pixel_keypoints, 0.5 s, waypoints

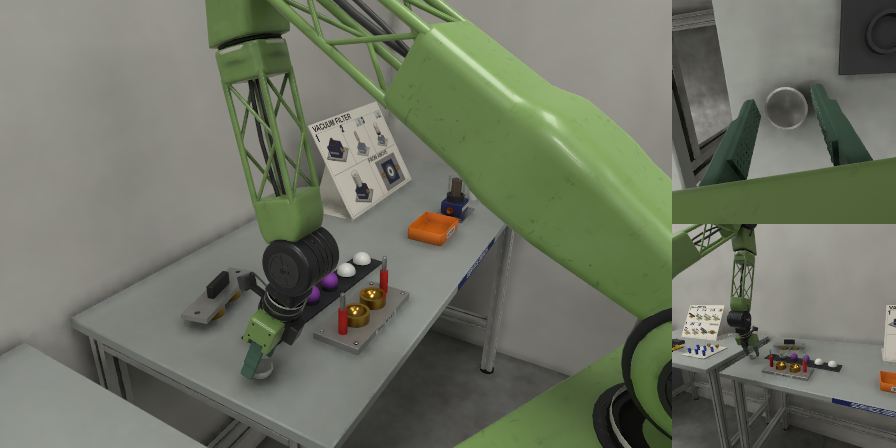R -137 240 890, -35 78 52, 40 -37 84, 53. Camera 611, 0 -91 -41

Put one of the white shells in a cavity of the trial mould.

R441636502411722508430690497
